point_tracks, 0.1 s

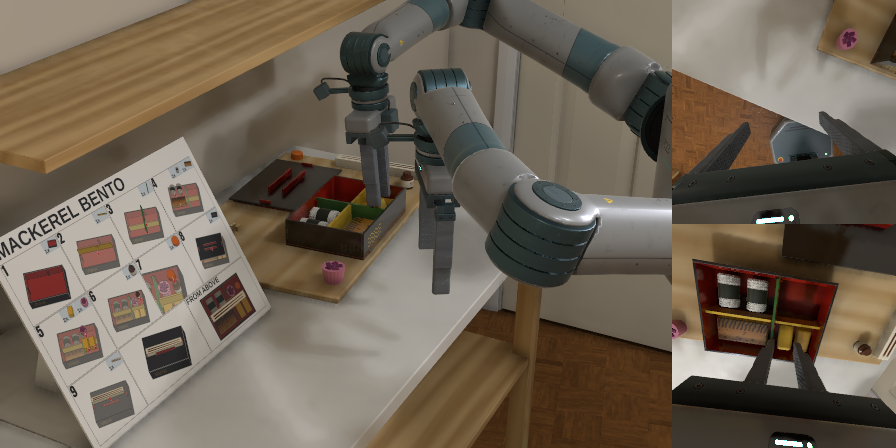R 76 -53 1948, 10 91 40, 39 -40 83, 35. L 143 56 1600, 0 90 44, -7 -44 90, 128. Base. Camera 880, 0 -90 -44
0: (371.5, 129.9, 1.900)
1: (371.8, 199.4, 1.925)
2: (382.9, 187.6, 1.971)
10: (435.8, 186.7, 1.547)
11: (425.5, 238.6, 1.666)
12: (440.5, 286.1, 1.533)
base: (0.000, 0.000, 0.000)

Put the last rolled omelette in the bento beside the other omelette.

0: (371.5, 129.9, 1.900)
1: (371.2, 200.1, 1.923)
2: (383.5, 186.9, 1.973)
10: (436.0, 186.7, 1.547)
11: (425.5, 238.6, 1.666)
12: (440.6, 286.1, 1.533)
